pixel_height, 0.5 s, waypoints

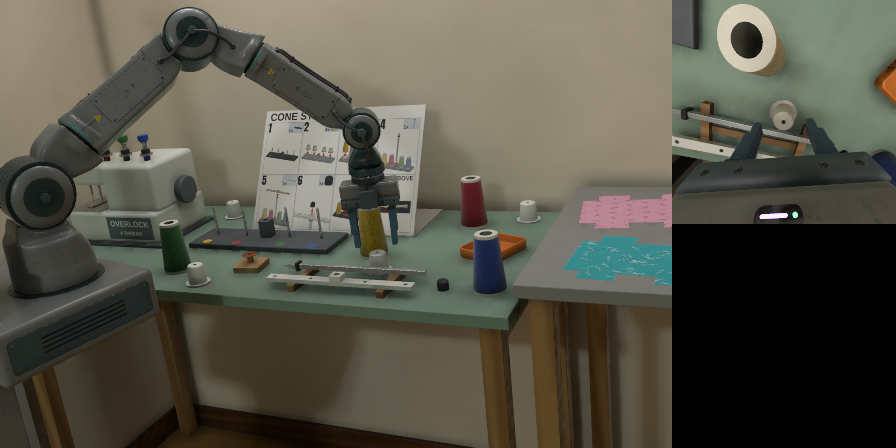R 10 526 1518, 1 100 0, 99 -1 -12, 62. Base. Camera 595, -4 30 95, 99 13 0

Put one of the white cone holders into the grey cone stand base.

R377260024500500500500
